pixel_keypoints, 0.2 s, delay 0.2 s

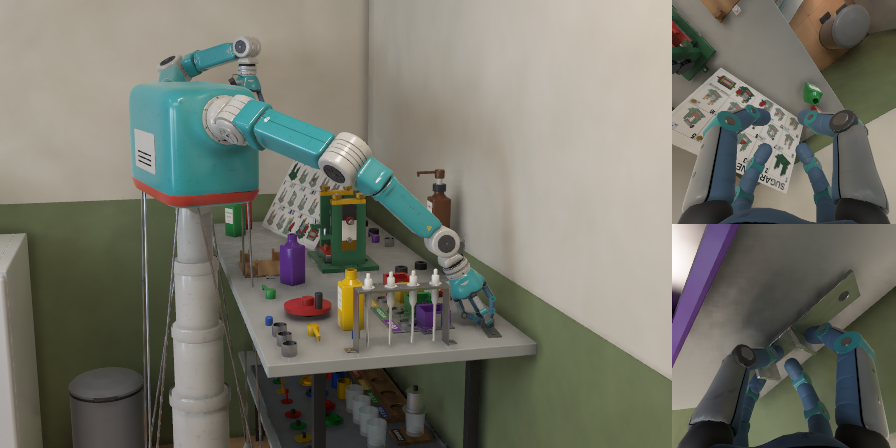R 346 218 2019, 49 84 23, 86 -51 -1, 6, tips 0 -10 122, 36 0 123, 0 10 123, -36 0 123. L -281 -347 2762, -1 98 20, -95 6 -32, 41, tips 0 27 123, 27 0 123, 0 -27 123, -27 0 123. Base. Camera 646, 0 -98 -21

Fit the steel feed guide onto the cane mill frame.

R623576500639644500652633500t500491505i484500499m500500500r517500499 L411280500401337499423336500t500500499i500500500m500500500r500500500 B500500500
